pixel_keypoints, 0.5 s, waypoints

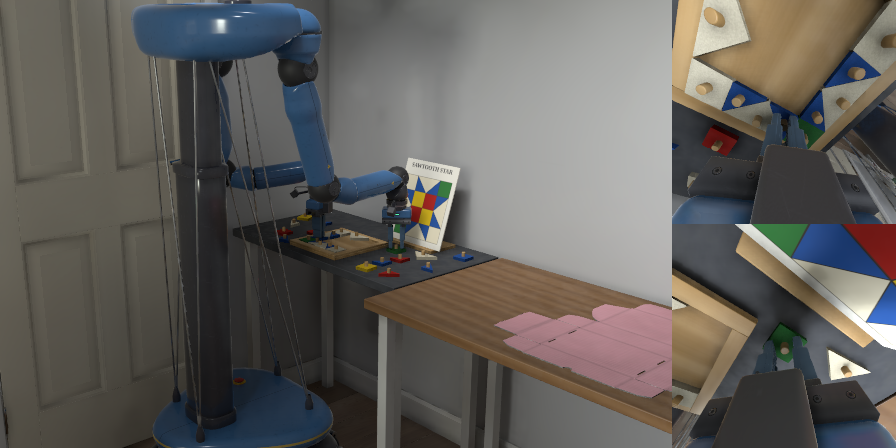R 199 66 2765, 0 97 26, 100 2 -9, 26. L -58 32 2847, 0 97 26, -49 23 -84, 11. Base. Camera 810, 0 -97 -26

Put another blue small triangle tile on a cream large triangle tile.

R559476500556528500562528500 L482461500479515499485511502 B500500500
